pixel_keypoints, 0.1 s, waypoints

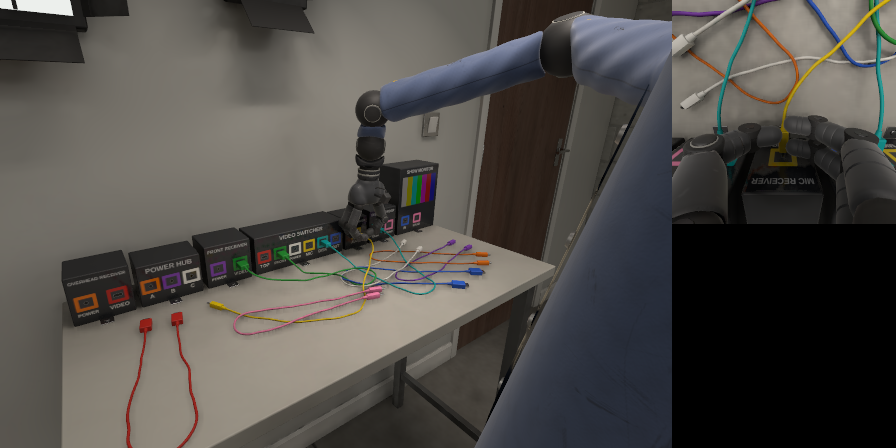R 80 40 1046, -4 93 37, -85 17 -51, 2, tips 0 -14 158, 15 9 159, -15 13 160. Base. Camera 423, 0 -95 -33

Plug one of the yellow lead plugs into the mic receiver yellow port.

R530460500529518498524519503t500521485i500484490m500482489 B500501500
